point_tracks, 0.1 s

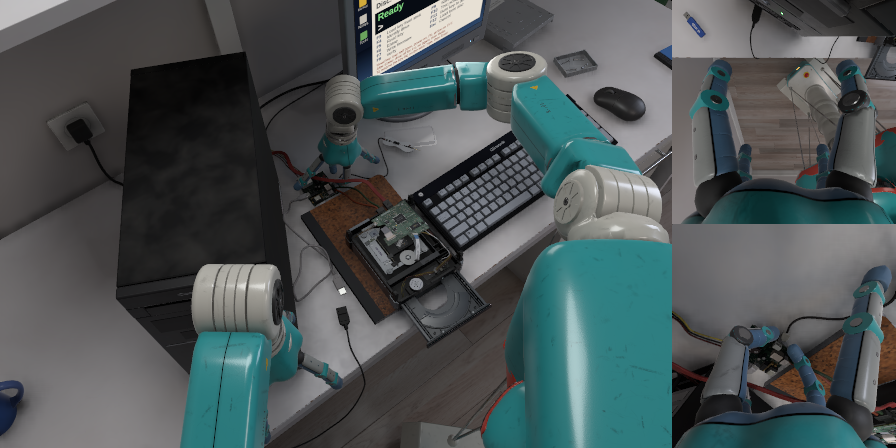R 2 -102 1151, -6 54 84, 42 78 -47, 17, tips 0 -16 123, 91 0 113, 0 14 123, -89 0 114. L -72 184 674, 7 53 84, 16 -84 52, 126, tips 0 73 123, 73 0 123, 0 -73 123, -73 0 123. Camera 937, -7 -53 -84
0: (339.7, 135.7, 1.050)
1: (332.3, 167.8, 1.160)
2: (339.8, 180.9, 1.142)
3: (0.000, -0.016, 0.123)
4: (0.091, 0.000, 0.113)
5: (0.000, 0.014, 0.123)
6: (-0.089, 0.000, 0.114)
10: (257.8, 337.8, 0.573)
11: (288.1, 317.5, 0.712)
12: (262.7, 434.8, 0.636)
13: (0.000, 0.073, 0.123)
14: (0.073, 0.000, 0.123)
15: (0.000, -0.073, 0.123)
16: (-0.073, 0.000, 0.123)

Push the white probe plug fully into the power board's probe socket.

0: (339.9, 135.9, 1.050)
1: (331.9, 166.8, 1.161)
2: (340.7, 182.2, 1.140)
4: (0.094, 0.000, 0.110)
5: (0.000, 0.020, 0.124)
6: (-0.093, 0.000, 0.111)
10: (258.1, 337.9, 0.573)
11: (288.2, 317.5, 0.712)
12: (262.8, 435.0, 0.636)
